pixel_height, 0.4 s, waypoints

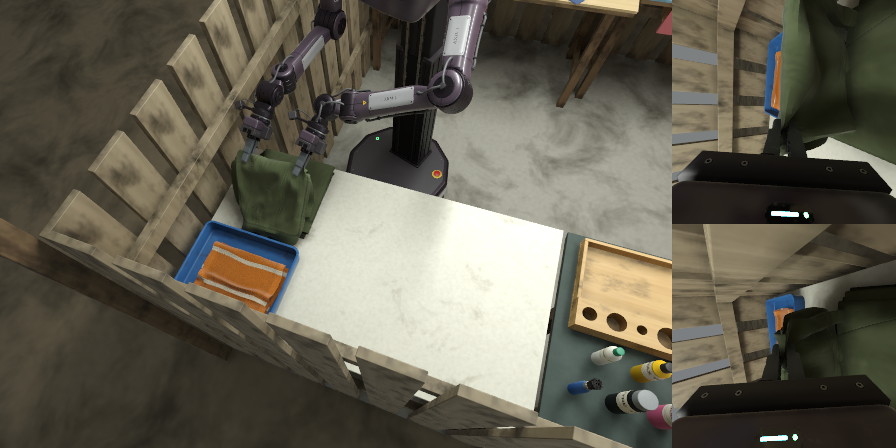R -374 1015 758, -42 51 -75, 17 86 48, 8. L -212 1017 698, -49 50 -72, 18 86 48, 8. Base. Camera 1211, -8 89 45, 100 9 0

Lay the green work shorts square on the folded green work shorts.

R266148104494501502499 L313159104495500502497
